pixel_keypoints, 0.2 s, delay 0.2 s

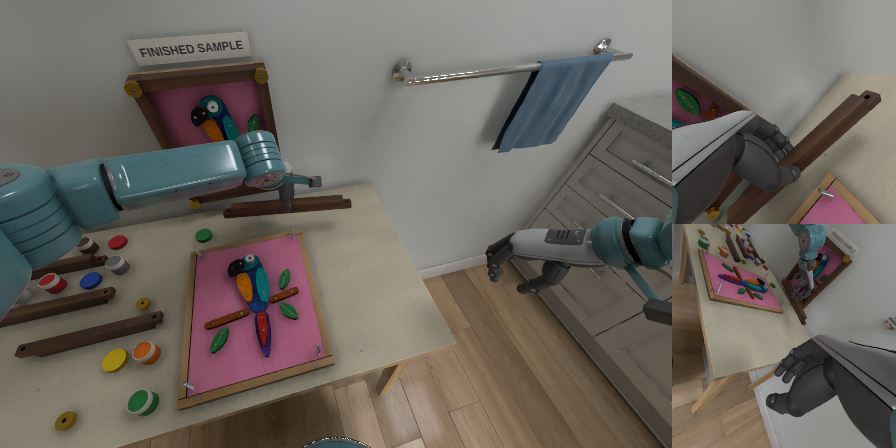R 294 94 464, 0 66 75, -76 -49 42, 27, tips 15 26 125, 24 67 126, 6 68 125. L -114 -52 646, 0 66 75, 9 75 -65, 16, tips 16 -31 124, 24 -63 125, 7 -62 125. Base. Head 0 49. Camera 555, 0 -66 -75

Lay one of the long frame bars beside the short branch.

R714515500689595497657569502t500499500i500500500m500500500 L447432412452502431458492416t500493498i500502500m500504498 B500500500 E500500
